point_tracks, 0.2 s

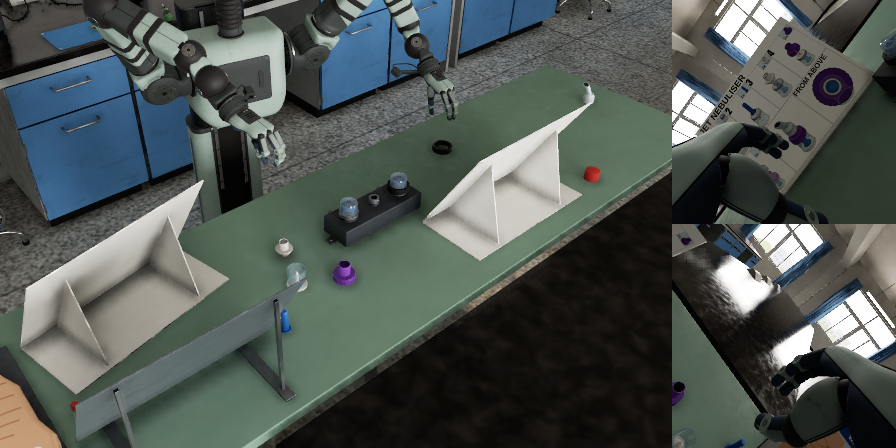R -135 -135 1434, 25 87 42, 72 12 -68, 29, tips 12 18 104, 20 60 105, 5 60 105, -8 34 56. L 293 -308 1897, 15 89 42, -53 -29 80, 71, tips 13 2 105, 20 -81 105, 5 -81 106, -8 -34 55. Base. Camera 1097, 0 -78 -62
0: (253.1, 104.8, 1.384)
1: (262.9, 158.0, 1.451)
2: (278.3, 159.3, 1.417)
3: (0.012, 0.018, 0.104)
4: (0.020, 0.060, 0.105)
5: (0.005, 0.060, 0.105)
6: (-0.008, 0.034, 0.056)
10: (436.6, 69.6, 1.847)
11: (430.0, 109.8, 1.934)
12: (451.2, 114.9, 1.861)
13: (0.013, 0.002, 0.105)
14: (0.020, -0.081, 0.105)
15: (0.005, -0.081, 0.106)
16: (-0.008, -0.034, 0.055)
base: (0.000, 0.000, 0.000)

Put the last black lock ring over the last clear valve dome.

0: (253.0, 104.5, 1.384)
1: (262.9, 157.7, 1.451)
2: (278.2, 159.0, 1.418)
3: (0.012, 0.018, 0.105)
10: (438.7, 69.1, 1.858)
11: (430.1, 108.5, 1.946)
12: (455.1, 113.2, 1.882)
13: (0.013, 0.003, 0.105)
